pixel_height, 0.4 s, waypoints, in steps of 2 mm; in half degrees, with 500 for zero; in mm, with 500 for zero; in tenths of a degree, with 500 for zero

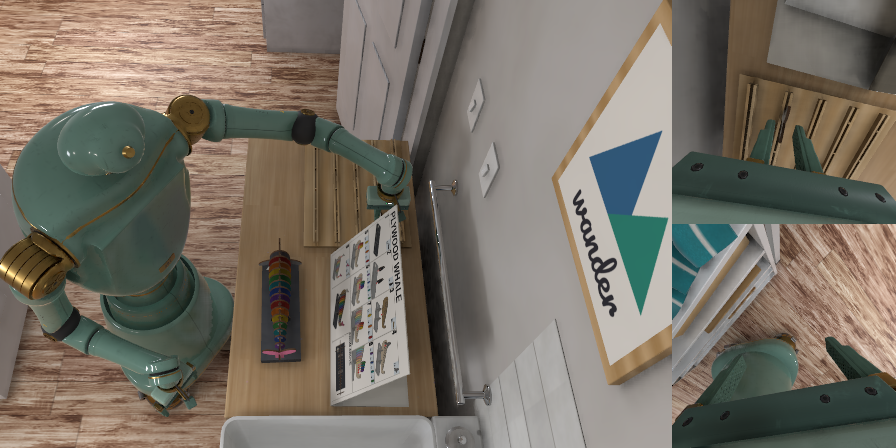R -349 1591 432, 0 100 0, -52 0 -86, 110. L 202 1312 852, 0 100 0, -100 0 -2, 26. Base. Camera 2200, 4 85 53, 100 -5 0

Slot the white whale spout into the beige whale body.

R178393305 L381223427499500499500 B500500500
